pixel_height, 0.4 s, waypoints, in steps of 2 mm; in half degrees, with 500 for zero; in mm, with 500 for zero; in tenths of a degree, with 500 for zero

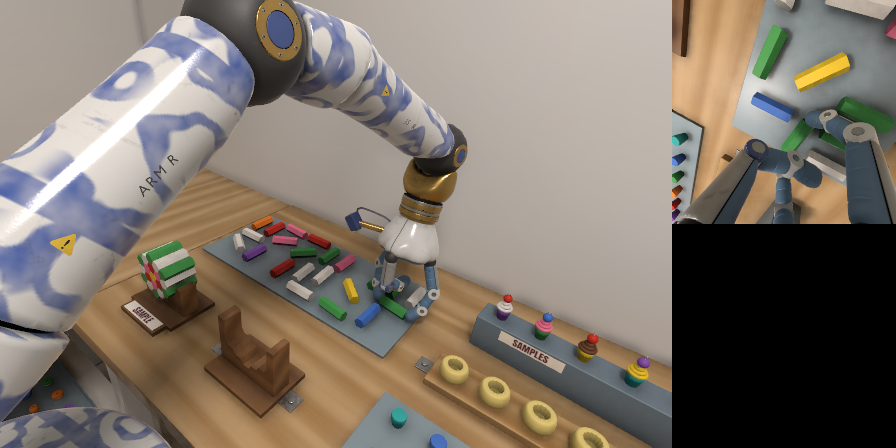R 111 403 480, -18 97 -19, 68 26 68, 52, tips 0 28 103, 32 18 147, -32 18 147. Base. Camera 1252, 3 48 88, 100 -7 0

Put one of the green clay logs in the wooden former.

R388303425500500500484t500500499i493498499m507498499 B500500500
